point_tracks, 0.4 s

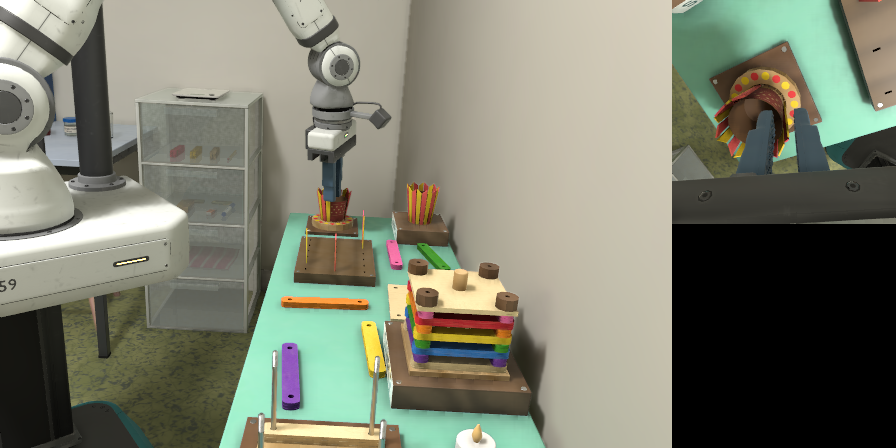R -7 -57 1063, -1 91 42, -36 39 -85, 15. Camera 1040, 5 -95 -31
0: (332.0, 124.7, 1.013)
1: (334.9, 187.6, 1.078)
2: (327.5, 194.4, 1.048)

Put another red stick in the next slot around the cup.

0: (333.1, 111.0, 0.967)
1: (332.9, 177.7, 1.032)
2: (331.4, 184.9, 1.000)
